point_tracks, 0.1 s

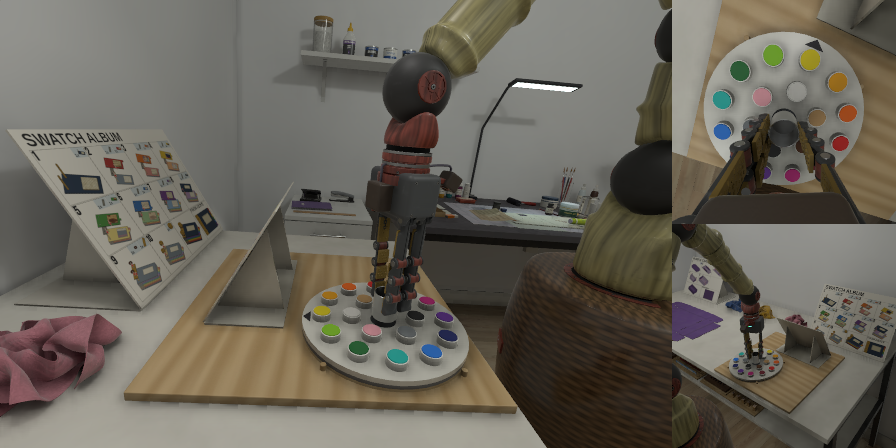R 77 100 471, -8 95 29, -44 -29 85, 36. Base. Camera 299, 8 -96 -28
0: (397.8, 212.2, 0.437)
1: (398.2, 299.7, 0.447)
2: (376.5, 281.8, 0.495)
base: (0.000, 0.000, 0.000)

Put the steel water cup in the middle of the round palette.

0: (396.5, 216.5, 0.439)
1: (394.8, 301.9, 0.453)
2: (376.8, 286.6, 0.493)
